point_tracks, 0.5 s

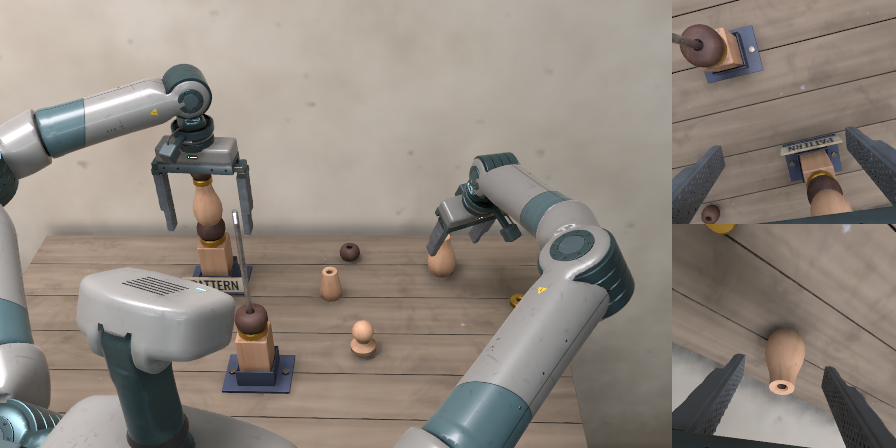R 227 34 1599, -14 45 88, -92 26 -28, 82. L -222 0 1460, 5 81 58, -99 -5 16, 128. Base. Camera 1075, -5 -81 -58
0: (470.6, 212.4, 1.492)
1: (475.7, 233.8, 1.613)
2: (429.1, 248.1, 1.584)
10: (198.5, 164.9, 1.390)
11: (168.7, 220.9, 1.472)
12: (249.5, 224.9, 1.449)
base: (0.000, 0.000, 0.000)

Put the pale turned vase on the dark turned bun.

0: (458.9, 229.8, 1.562)
1: (464.5, 249.1, 1.682)
2: (419.7, 262.9, 1.653)
10: (198.6, 164.9, 1.391)
11: (168.7, 220.9, 1.473)
12: (249.5, 225.0, 1.449)
